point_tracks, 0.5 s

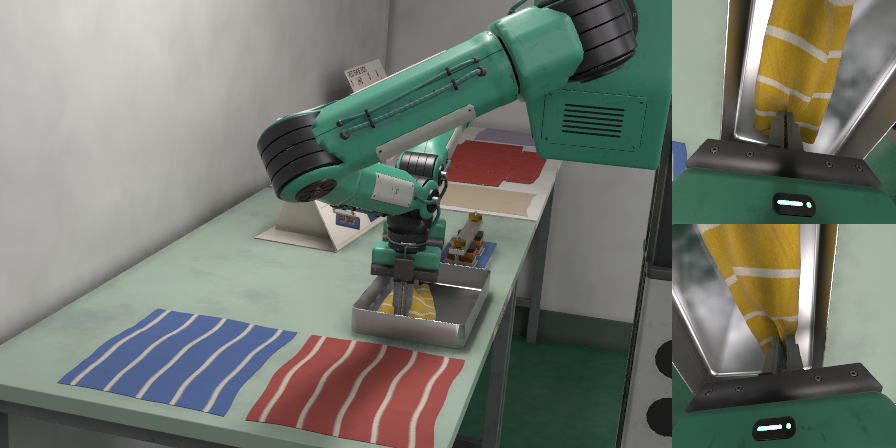R 138 106 1883, -6 96 27, -98 -10 15, 8. L 111 155 1711, -6 96 27, 98 10 -14, 2. Base. Camera 614, 6 -96 -26
0: (414.4, 218.1, 1.851)
1: (416.6, 280.9, 1.881)
2: (401.6, 279.2, 1.885)
10: (406.1, 246.6, 1.679)
11: (407.0, 315.0, 1.709)
12: (393.9, 313.5, 1.713)
base: (0.000, 0.000, 0.000)

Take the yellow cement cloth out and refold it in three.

0: (412.6, 211.0, 1.849)
1: (414.7, 274.0, 1.879)
2: (399.8, 272.3, 1.884)
10: (404.2, 239.0, 1.675)
11: (404.8, 307.5, 1.706)
12: (392.5, 306.1, 1.709)
